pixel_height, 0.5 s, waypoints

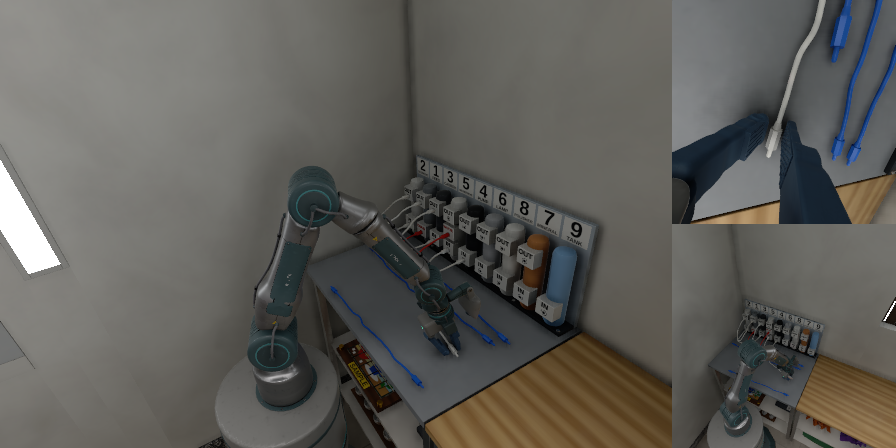R 220 852 784, 29 96 8, 92 -30 24, 21. Base. Camera 867, -6 48 88, 99 13 0

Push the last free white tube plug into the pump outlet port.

R453344012500500500495 B500500500
